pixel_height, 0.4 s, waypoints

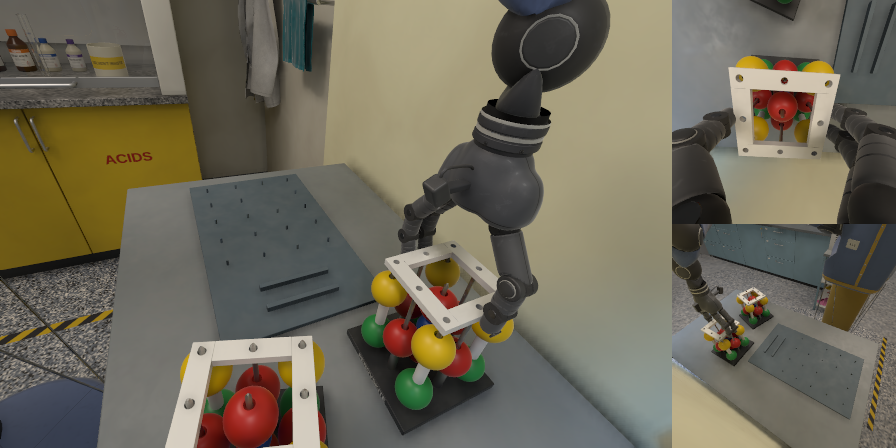R 172 277 287, 1 100 0, -42 0 91, 117, tips 0 -73 177, 15 67 178, -15 67 178. Base. Camera 471, 5 59 81, 100 -9 0

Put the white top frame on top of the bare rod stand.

R447279185500500500486t500511501i500493500m500491500 B500500500
